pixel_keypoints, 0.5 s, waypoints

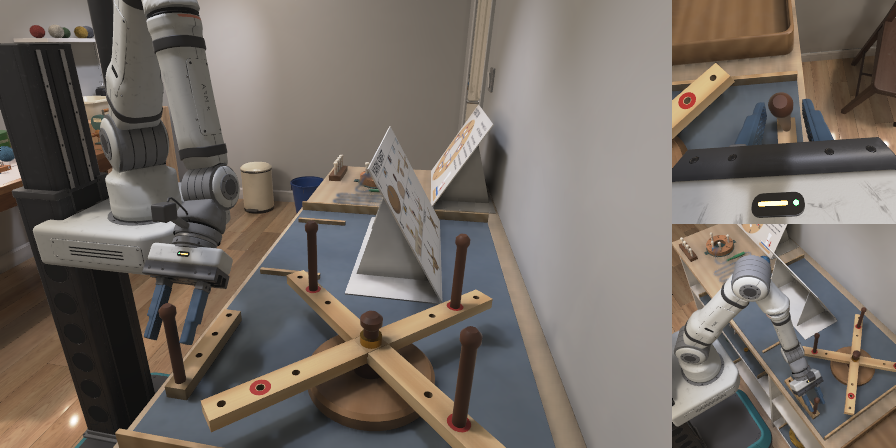R -228 149 591, -14 92 -37, -98 -8 19, 43. Base. Camera 480, -1 -92 -39

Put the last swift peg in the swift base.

R358538500343663506326658494 B500500500
